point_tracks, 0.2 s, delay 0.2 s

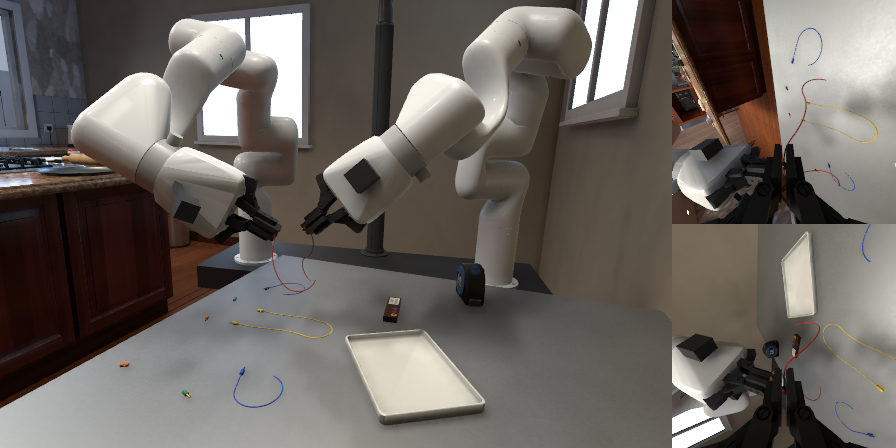R -106 2 584, 86 50 7, -50 84 21, 4. L -27 -6 621, -76 61 24, 59 80 -16, 4. Camera 1113, 2 -97 -22
0: (187.9, 182.1, 0.576)
1: (265.5, 217.2, 0.582)
2: (257.8, 231.2, 0.587)
10: (378.8, 169.3, 0.592)
11: (322.2, 225.3, 0.619)
12: (313.2, 213.0, 0.623)

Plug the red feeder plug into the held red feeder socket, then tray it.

0: (221.7, 183.6, 0.574)
1: (298.4, 220.1, 0.580)
2: (291.8, 231.7, 0.584)
10: (400.9, 179.3, 0.617)
11: (336.5, 222.6, 0.639)
12: (330.2, 211.7, 0.637)
